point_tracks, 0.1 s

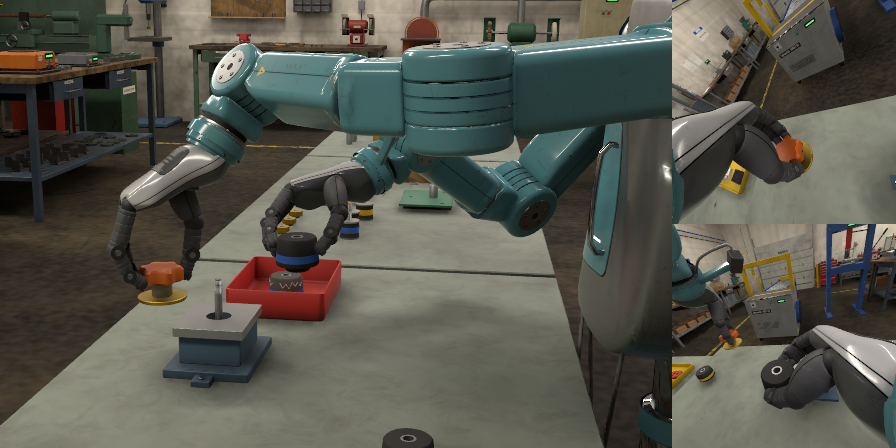R -47 23 1151, -24 77 -59, -96 -7 29, 44, tips 15 17 124, 21 76 126, 4 75 125. L -188 50 1002, -1 97 23, 88 -10 47, 37, tips 16 -20 124, 21 -71 125, 4 -71 126. Base. Camera 459, 1 -97 -23
0: (320.8, 169.9, 1.222)
1: (321.5, 244.0, 1.142)
2: (272.4, 240.0, 1.160)
3: (0.015, 0.017, 0.124)
4: (0.021, 0.076, 0.126)
5: (0.004, 0.075, 0.125)
10: (154.7, 159.1, 0.975)
11: (183.9, 267.0, 1.016)
12: (132.8, 273.7, 0.989)
13: (0.016, -0.020, 0.124)
14: (0.021, -0.071, 0.125)
15: (0.004, -0.071, 0.126)
base: (0.000, 0.000, 0.000)

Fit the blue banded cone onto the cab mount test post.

0: (289.1, 163.0, 1.243)
1: (276.3, 234.7, 1.165)
2: (240.8, 231.0, 1.183)
3: (0.016, 0.031, 0.122)
4: (0.020, 0.066, 0.124)
5: (0.004, 0.070, 0.124)
10: (154.7, 158.7, 0.975)
11: (177.4, 267.4, 1.012)
12: (140.0, 272.4, 0.993)
13: (0.017, -0.036, 0.121)
14: (0.020, -0.061, 0.123)
15: (0.005, -0.066, 0.124)
